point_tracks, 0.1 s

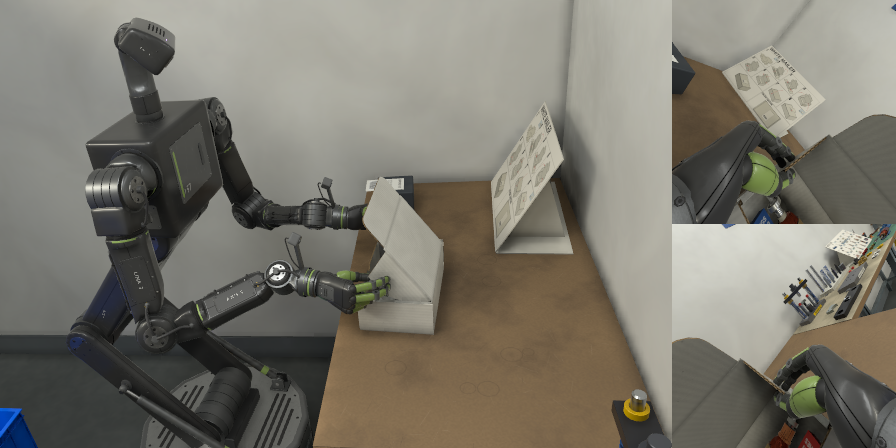R 98 123 1320, 95 -13 29, 31 41 -86, 5, tips 14 38 124, 24 56 126, 6 58 128, -10 43 56, -22 42 51. L 157 0 1533, 70 39 -60, -72 41 -57, 6, tips 15 -35 124, 24 -57 127, 6 -57 126, -10 -43 56, -22 -42 51. Base. Camera 884, -11 -87 -48
0: (327.5, 289.1, 1.286)
1: (378.6, 277.2, 1.330)
2: (383.0, 282.9, 1.309)
3: (0.014, 0.038, 0.124)
4: (0.024, 0.056, 0.126)
5: (0.006, 0.058, 0.128)
6: (-0.010, 0.043, 0.056)
7: (-0.022, 0.042, 0.051)
10: (363.1, 205.0, 1.605)
11: (394.5, 225.2, 1.526)
12: (401.5, 220.9, 1.541)
13: (0.015, -0.035, 0.124)
14: (0.024, -0.057, 0.127)
15: (0.006, -0.057, 0.126)
16: (-0.010, -0.043, 0.056)
17: (-0.022, -0.042, 0.051)
base: (0.000, 0.000, 0.000)

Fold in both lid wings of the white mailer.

0: (329.4, 290.0, 1.289)
1: (379.7, 278.3, 1.336)
2: (383.5, 282.8, 1.319)
3: (0.015, 0.057, 0.117)
4: (0.021, 0.044, 0.120)
5: (0.005, 0.041, 0.119)
7: (-0.021, 0.042, 0.051)
10: (364.1, 206.1, 1.606)
11: (393.9, 227.6, 1.524)
12: (402.6, 222.4, 1.542)
13: (0.014, -0.031, 0.124)
14: (0.023, -0.061, 0.127)
15: (0.005, -0.061, 0.126)
16: (-0.010, -0.042, 0.056)
17: (-0.021, -0.041, 0.051)
